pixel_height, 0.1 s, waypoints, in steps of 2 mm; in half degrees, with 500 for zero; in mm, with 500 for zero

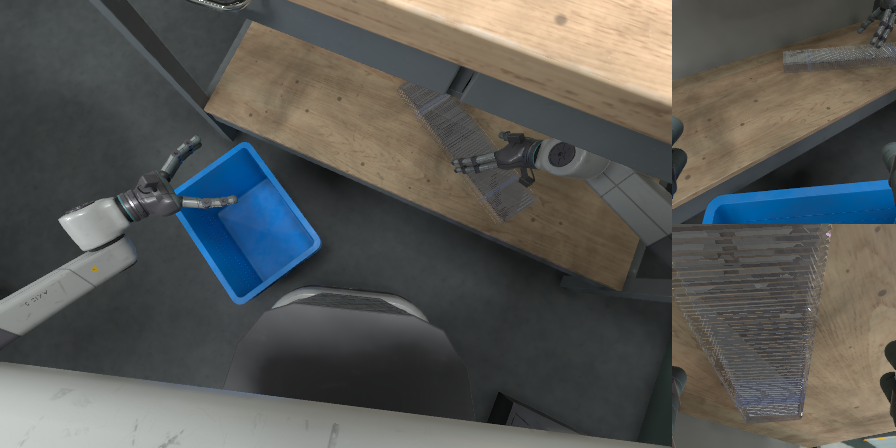R 337 743 298, -33 85 41, -82 -4 -56, 126, tips 0 -75 146, 12 74 147, -12 74 147. L -300 607 207, 75 38 54, 53 14 -84, 126, tips 0 75 145, 12 -74 147, -12 -74 147. Camera 1096, -5 99 15, 100 5 0

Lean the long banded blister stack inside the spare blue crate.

R484150175499501499500t500500500i500499500m500501500 L211171244
